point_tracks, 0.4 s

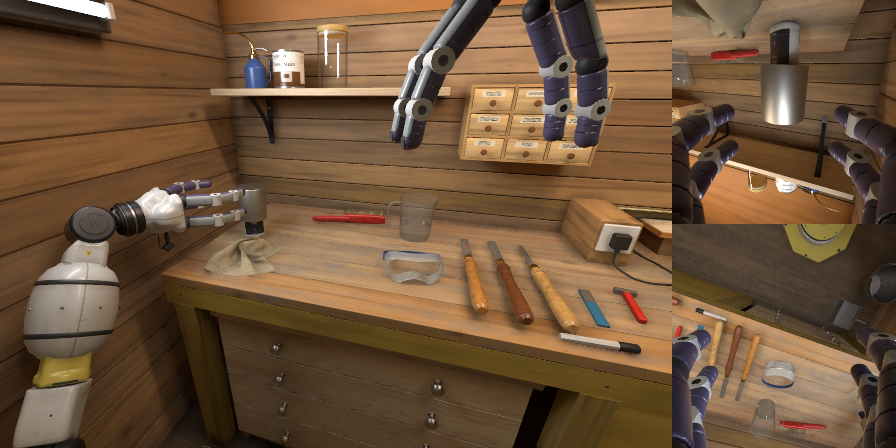R 210 -130 416, 0 92 39, -100 3 -7, 202, tips 29 -117 235, 29 116 235, -29 116 235, -29 -116 235. L -354 -81 946, 60 -26 76, -80 -23 55, 140, tips 29 83 235, 29 -83 235, -29 -83 235, -29 83 235. Camera 463, 0 -92 -39
0: (508.9, 24.3, 0.369)
1: (565.5, 127.5, 0.424)
2: (409.2, 128.1, 0.408)
3: (0.029, -0.117, 0.235)
4: (0.029, 0.116, 0.235)
5: (-0.029, 0.116, 0.235)
6: (-0.029, -0.116, 0.235)
10: (182.8, 205.3, 0.855)
11: (205.8, 192.3, 0.990)
12: (236.7, 201.8, 0.902)
13: (0.029, 0.083, 0.235)
14: (0.029, -0.083, 0.235)
15: (-0.029, -0.083, 0.235)
16: (-0.029, 0.083, 0.235)

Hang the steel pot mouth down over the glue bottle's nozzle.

0: (508.4, 24.6, 0.370)
1: (565.5, 127.4, 0.425)
2: (409.3, 128.6, 0.408)
10: (165.8, 200.0, 0.816)
11: (192.6, 187.1, 0.951)
12: (223.2, 196.9, 0.861)
